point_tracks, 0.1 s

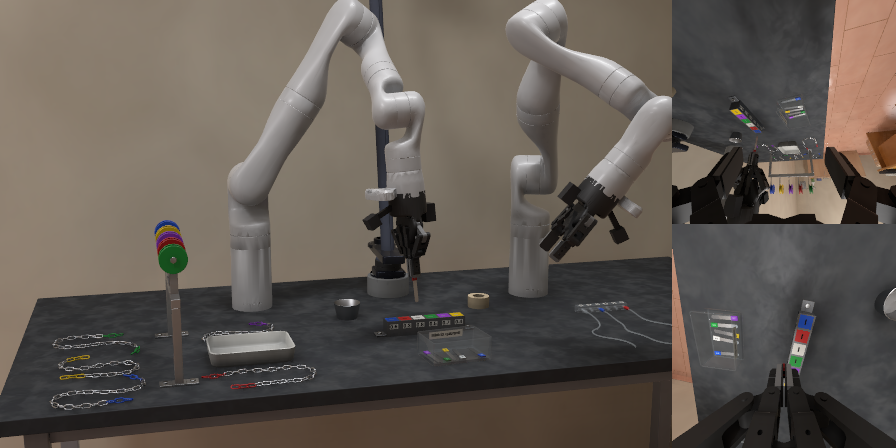R 155 81 1767, 11 99 12, -39 -7 92, 2. L 406 47 1655, -62 77 16, -3 18 -98, 85. Camera 555, -1 -98 -18
0: (406.6, 204.4, 1.752)
1: (414.8, 264.1, 1.757)
2: (409.7, 262.9, 1.777)
10: (593.1, 198.5, 1.635)
11: (556.7, 254.0, 1.603)
12: (545.1, 242.3, 1.707)

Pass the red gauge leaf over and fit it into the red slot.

0: (406.0, 207.9, 1.761)
1: (409.7, 267.5, 1.770)
2: (406.0, 265.7, 1.789)
10: (593.1, 198.4, 1.635)
11: (556.7, 253.9, 1.603)
12: (545.2, 242.2, 1.707)
